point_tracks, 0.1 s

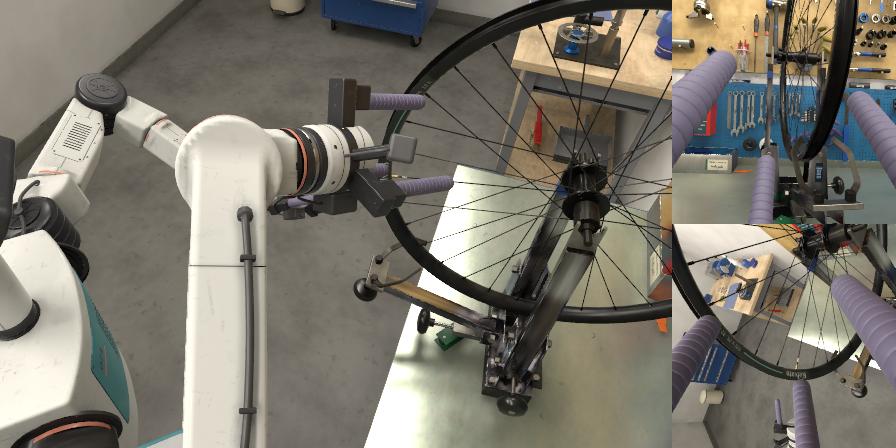R 88 -83 636, 74 -14 66, 56 67 -49, 96. L 1 -78 1089, 79 -11 -60, -48 48 -73, 96. Camera 1082, 1 -66 -75
0: (334.0, 157.5, 0.558)
1: (381.3, 122.1, 0.665)
2: (444.2, 183.3, 0.608)
10: (290.5, 192.5, 1.161)
11: (321.0, 196.7, 1.047)
12: (349.4, 171.5, 1.132)

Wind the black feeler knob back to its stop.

0: (324.9, 124.1, 0.585)
1: (380.5, 103.6, 0.691)
2: (430.6, 164.9, 0.629)
10: (299.7, 214.7, 1.201)
11: (324.5, 217.6, 1.080)
12: (355.0, 192.5, 1.162)
